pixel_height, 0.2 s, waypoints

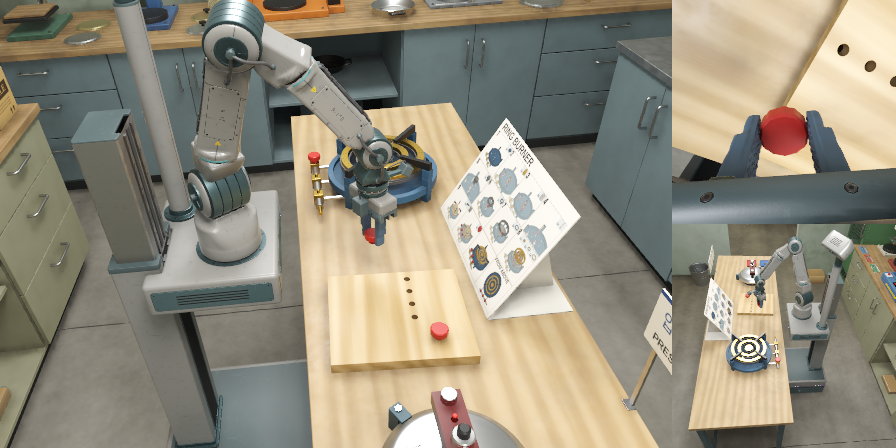R 46 791 996, 0 100 -1, 58 -1 -81, 36. Base. Camera 922, -3 60 80, 100 5 0

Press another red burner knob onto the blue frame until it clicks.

R369213143501500500490 B500500500
